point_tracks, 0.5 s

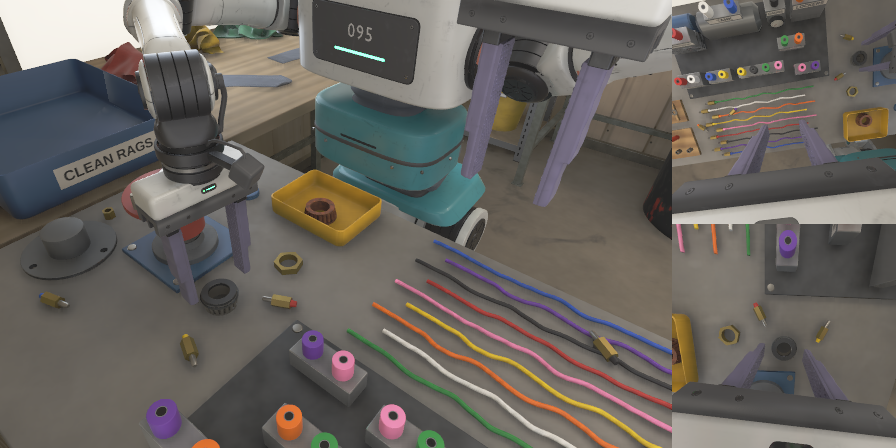R -158 70 591, -2 78 62, -70 43 -57, 70. L 153 -44 396, -2 78 62, -77 -40 49, 56. Base. Camera 1326, 2 -79 -62
0: (200.4, 201.8, 0.517)
1: (243.2, 259.5, 0.617)
2: (184.9, 293.6, 0.566)
10: (551.5, 30.9, 0.322)
11: (468.3, 159.1, 0.414)
12: (551.3, 189.3, 0.377)
base: (0.000, 0.000, 0.000)

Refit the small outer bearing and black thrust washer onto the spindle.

0: (199.5, 203.9, 0.518)
1: (242.4, 261.1, 0.618)
2: (184.2, 295.2, 0.567)
10: (551.5, 30.7, 0.322)
11: (468.3, 158.9, 0.414)
12: (551.3, 189.2, 0.377)
